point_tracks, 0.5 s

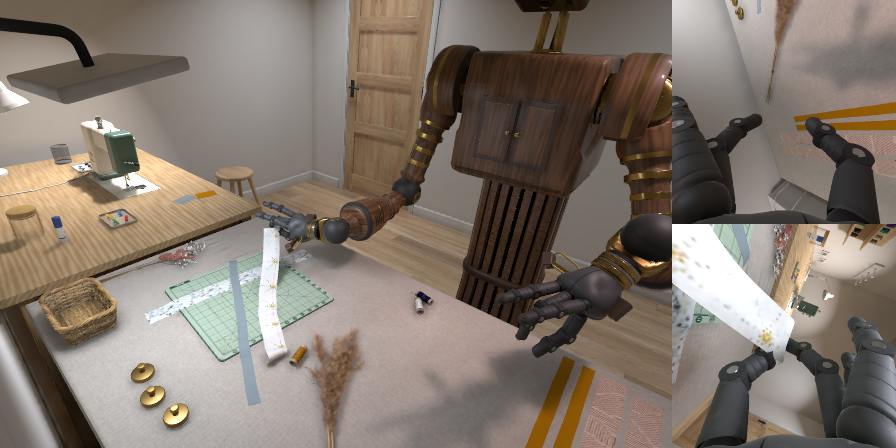R -193 10 1174, -83 -4 55, -37 -71 -61, 0, tips 0 -9 145, 23 78 145, 0 6 149, -23 78 145. L 317 185 594, -70 70 13, 65 55 53, 50, tips 0 35 145, 23 -102 129, 0 -33 147, -23 -103 129. Camera 687, 3 -89 -46
0: (303.8, 227.9, 1.108)
1: (275.4, 228.3, 1.180)
2: (272.5, 223.9, 1.168)
3: (0.000, -0.009, 0.145)
4: (0.023, 0.078, 0.145)
5: (0.000, 0.006, 0.149)
6: (-0.023, 0.078, 0.145)
10: (592.5, 288.0, 0.578)
11: (540.8, 347.0, 0.612)
12: (524.7, 330.1, 0.575)
13: (0.000, 0.035, 0.145)
14: (0.023, -0.102, 0.129)
15: (0.000, -0.033, 0.147)
16: (-0.023, -0.103, 0.129)

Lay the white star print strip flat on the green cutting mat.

0: (303.3, 228.7, 1.191)
1: (277.5, 233.6, 1.264)
2: (274.1, 229.7, 1.252)
3: (0.000, 0.003, 0.140)
5: (0.000, -0.015, 0.138)
10: (592.5, 288.0, 0.578)
11: (540.8, 347.1, 0.612)
12: (524.6, 330.1, 0.575)
14: (0.023, -0.103, 0.129)
15: (0.000, -0.034, 0.147)
16: (-0.023, -0.102, 0.129)
